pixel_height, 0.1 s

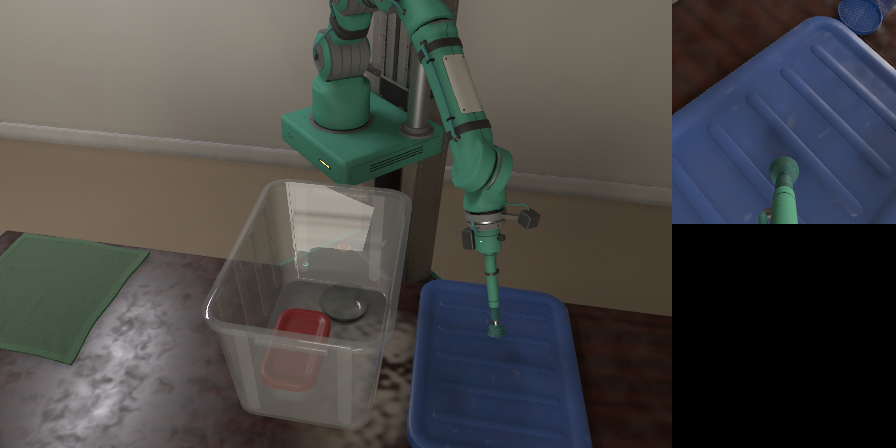R 292 788 695, 16 91 -38, -70 -17 -69, 40. Camera 844, 0 61 79, 100 0 0

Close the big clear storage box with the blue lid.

R496336047517500507500
